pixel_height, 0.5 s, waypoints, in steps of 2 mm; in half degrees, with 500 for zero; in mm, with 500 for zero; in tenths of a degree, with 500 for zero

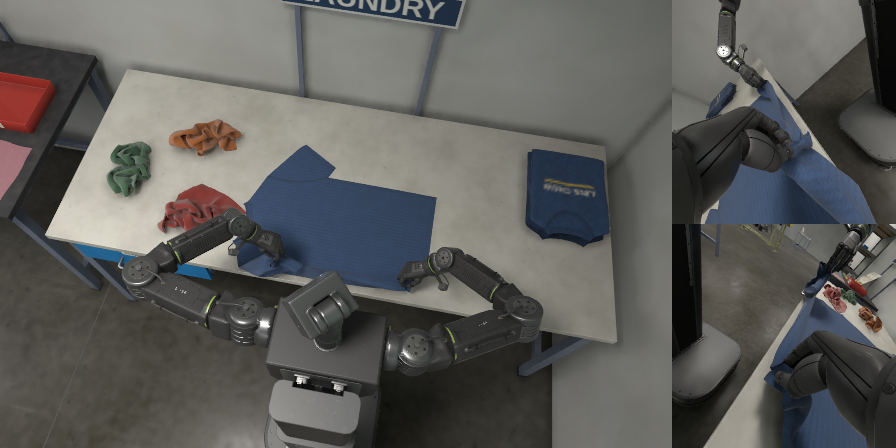R 271 1590 581, -3 98 -18, -98 0 18, 0, tips 13 40 101, 13 53 105, 2 50 105, -11 47 103, -23 47 92. L -170 1503 647, 0 100 0, -98 0 18, 0, tips 15 -40 102, 19 -51 106, 4 -50 106, -11 -43 103, -24 -44 92. Base. Camera 2467, 2 89 45, 100 -2 0

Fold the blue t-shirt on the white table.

R409275437493500501500t505524485i504478491m501490496r500499500l500500500 L277233481501500500500t503472482i497523490m500511495r500500499l500500500 B500500500
